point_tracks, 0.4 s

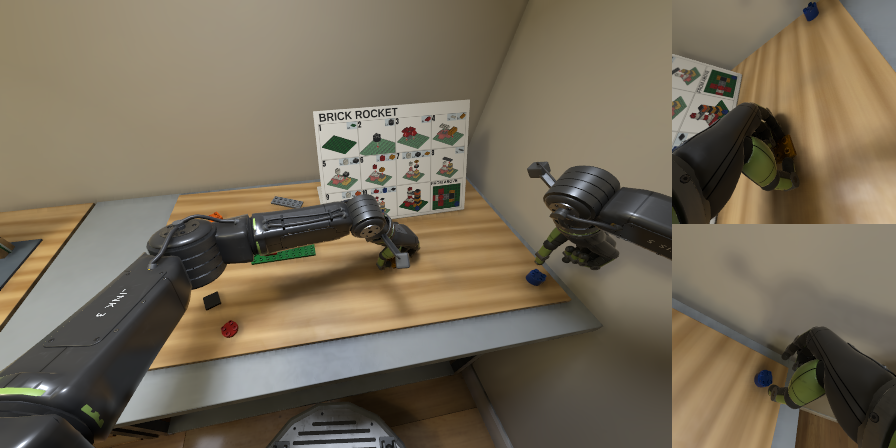R 463 74 527, -1 69 72, 100 -4 5, 28, tips 15 17 124, 15 77 125, 6 43 74, -10 40 66, -21 39 60. L 152 96 626, 0 69 72, -89 33 -31, 20, tips 16 -19 106, 18 -65 107, 6 -43 74, -10 -40 66, -21 -39 60. Base. Head -2 46. Camera 525, 0 -69 -72
0: (597.7, 218.0, 0.440)
1: (543.2, 258.5, 0.526)
2: (564.8, 257.4, 0.528)
3: (0.015, 0.017, 0.124)
4: (0.015, 0.077, 0.125)
5: (0.006, 0.043, 0.074)
6: (-0.010, 0.040, 0.066)
7: (-0.021, 0.039, 0.060)
10: (405.3, 229.1, 0.539)
11: (389.0, 264.2, 0.620)
12: (402.0, 258.3, 0.632)
13: (0.016, -0.019, 0.106)
14: (0.018, -0.065, 0.107)
15: (0.006, -0.043, 0.074)
16: (-0.010, -0.040, 0.066)
17: (-0.021, -0.039, 0.060)
base: (0.000, 0.000, 0.000)
head: (-0.034, 0.801)

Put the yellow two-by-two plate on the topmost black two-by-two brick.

0: (597.7, 217.9, 0.440)
1: (543.1, 258.5, 0.526)
2: (564.7, 257.3, 0.528)
3: (0.015, 0.017, 0.125)
10: (402.7, 223.5, 0.528)
11: (387.6, 259.9, 0.609)
12: (398.6, 254.2, 0.621)
13: (0.016, -0.024, 0.105)
14: (0.018, -0.061, 0.106)
15: (0.006, -0.043, 0.072)
16: (-0.010, -0.040, 0.064)
17: (-0.021, -0.039, 0.058)
